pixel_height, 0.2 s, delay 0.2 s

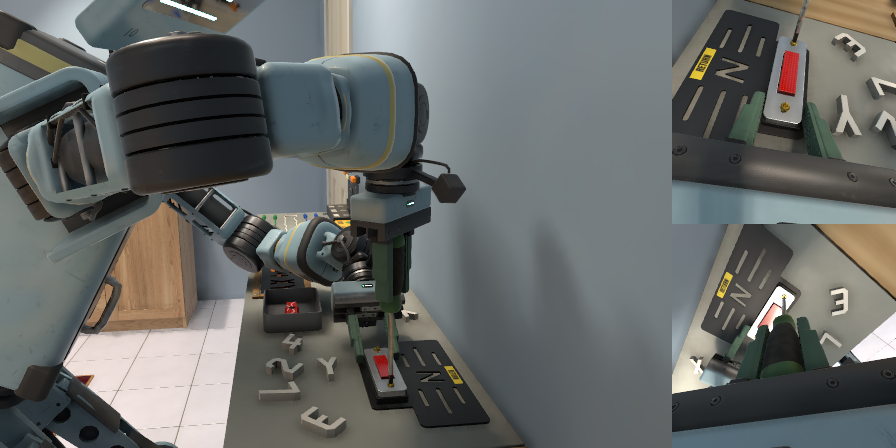R 67 224 641, 1 100 1, -59 2 -80, 29. L 56 361 746, 10 50 -86, -99 1 -11, 42. Base. Camera 381, 0 22 98, 100 1 0

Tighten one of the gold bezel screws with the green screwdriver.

R390290152501599501471 L376351020500500500488 B500500500
